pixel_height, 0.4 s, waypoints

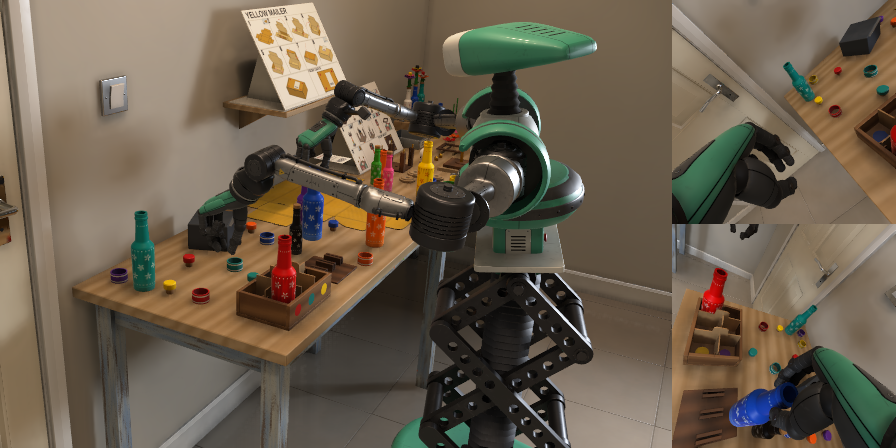R -28 570 1796, 1 100 1, -86 1 -50, 23, tips 14 26 124, 24 64 126, 6 64 125, -10 42 56, -22 42 51. L -186 580 1341, -1 100 0, 84 1 -55, 13, tips 15 -33 124, 24 -61 125, 6 -61 125, -10 -40 66, -21 -40 59. Base. Camera 822, 2 36 93, 100 -5 0

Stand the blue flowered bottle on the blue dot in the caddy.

R297175274500489501486t502523493i498488496m500491496r499501499l501499501 L225245242500501500500t500501500m501501499r500500500l500500500 B500500500
